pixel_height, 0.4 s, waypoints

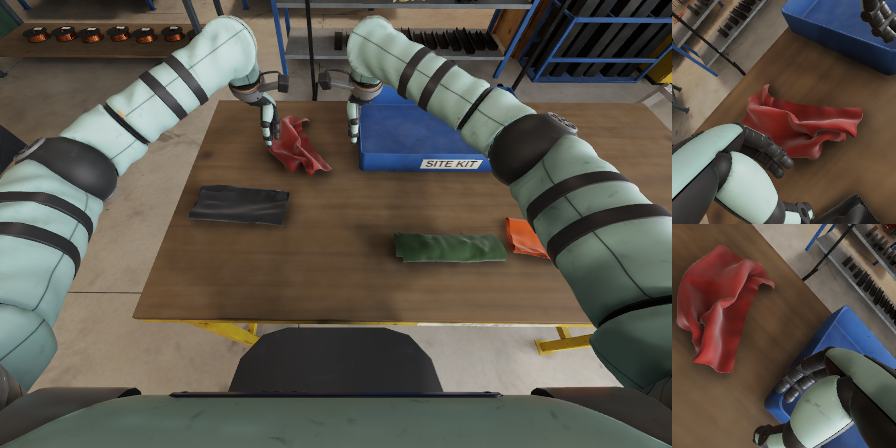R 40 409 486, -3 93 -37, 0 37 93, 36, tips 13 15 105, 17 64 105, 3 64 105. L -146 403 470, 2 93 -38, -3 -38 -93, 36, tips 12 -14 104, 18 -63 105, 3 -63 105. Base. Head 0 55. Camera 556, 0 86 51, 100 0 0

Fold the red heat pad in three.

R354135147500500501501t500500500i500500500m500500499 L273137153500500500499t500500500i500500500m500500500 B500530498
